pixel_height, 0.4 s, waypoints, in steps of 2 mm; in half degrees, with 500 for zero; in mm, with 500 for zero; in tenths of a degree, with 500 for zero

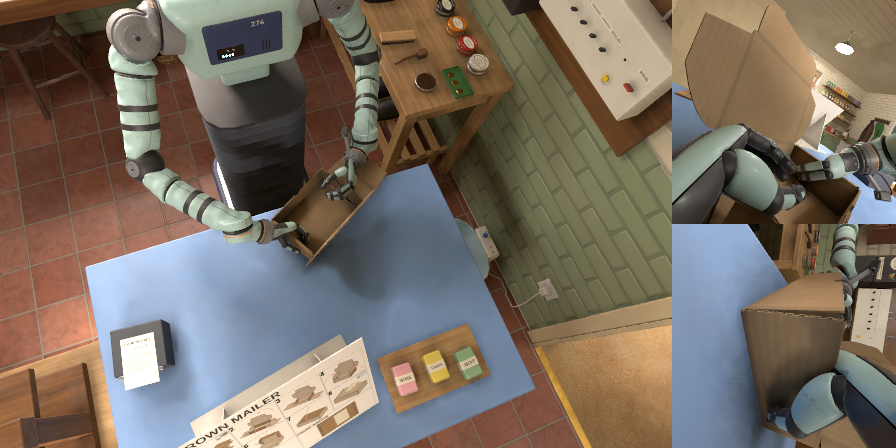R -5 1150 358, 53 70 -48, 70 -3 72, 5, tips 11 30 103, 18 47 104, 4 48 104. L 64 1099 511, -85 21 -48, -45 18 87, 14, tips 13 -26 104, 18 -52 105, 4 -53 105. Base. Camera 2031, 8 93 35, 100 -8 0

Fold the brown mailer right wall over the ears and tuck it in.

R299247440509499507495t507532482i498482490m500492496 L331186474499502497504t500502500i500497500m500498500 B500500500
